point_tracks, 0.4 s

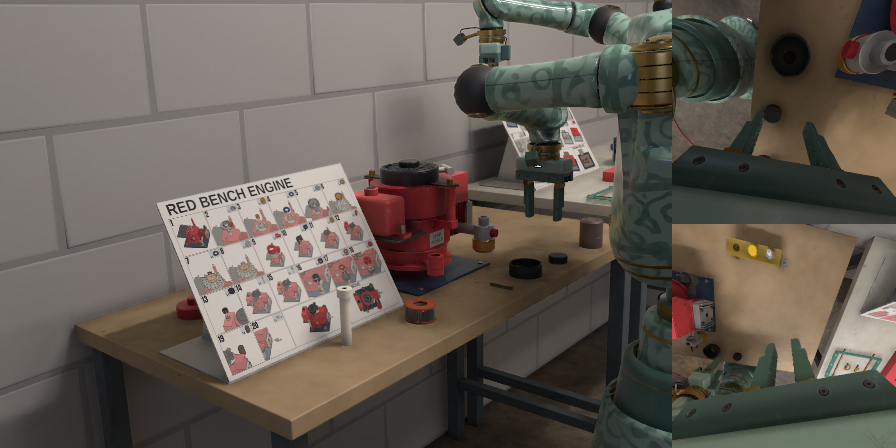R 391 -331 1895, 5 97 24, 32 -24 91, 21. L 447 -23 1629, 5 97 24, -71 -14 70, 56. Base. Camera 1263, -5 -97 -24
0: (490.7, 41.9, 1.866)
1: (489.7, 91.7, 1.876)
2: (491.9, 90.4, 1.914)
10: (543.2, 157.2, 1.600)
11: (526.9, 210.2, 1.655)
12: (558.4, 214.6, 1.602)
base: (0.000, 0.000, 0.000)

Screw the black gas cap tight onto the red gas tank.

0: (490.9, 41.9, 1.866)
1: (489.9, 91.7, 1.876)
2: (492.1, 90.3, 1.913)
10: (558.5, 183.8, 1.625)
11: (540.5, 235.9, 1.674)
12: (575.0, 239.2, 1.634)
